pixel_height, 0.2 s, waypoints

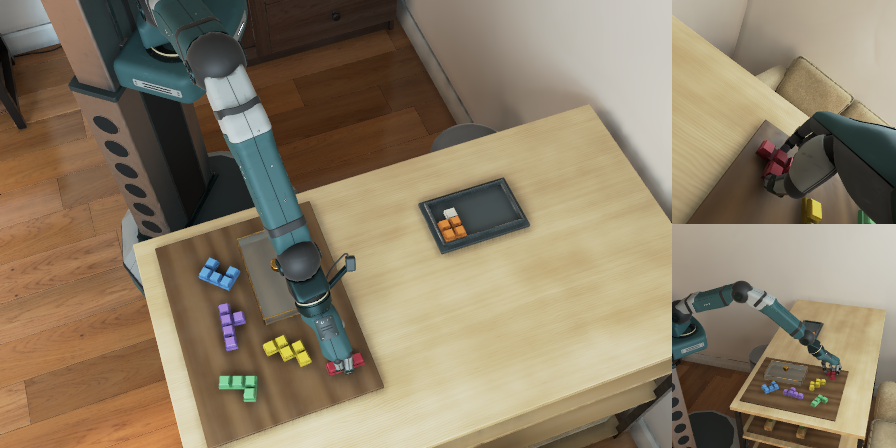R -17 1344 518, 12 99 3, 30 -1 -95, 24, tips 15 20 124, 14 73 125, 6 44 69. Base. Camera 1372, -2 86 51, 100 2 0

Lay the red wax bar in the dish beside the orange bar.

R341355028504523482485t500505499i500496499m500500500 B500500500
